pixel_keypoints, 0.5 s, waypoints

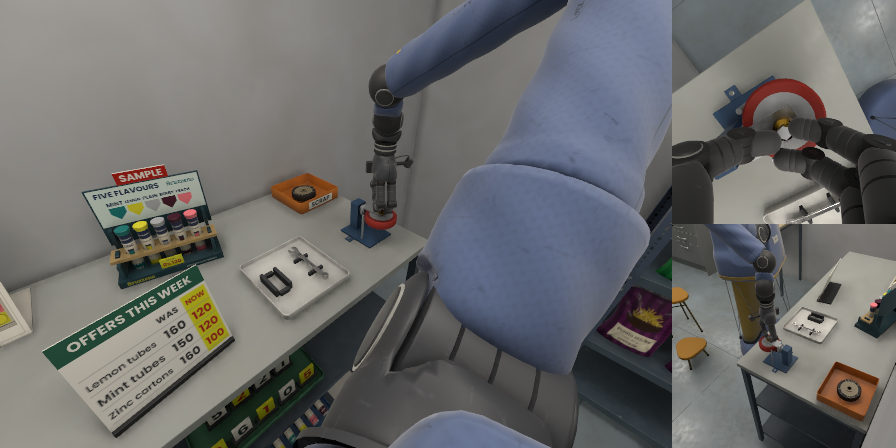R 134 -49 877, 0 82 57, 14 56 -82, 0, tips 0 -14 159, 15 13 162, -15 1 155. Base. Head -62 34. Camera 580, 0 -83 -56

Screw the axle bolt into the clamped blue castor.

R546421507544472502540476509t500511492i500485492m500499500 B500500500 E500500
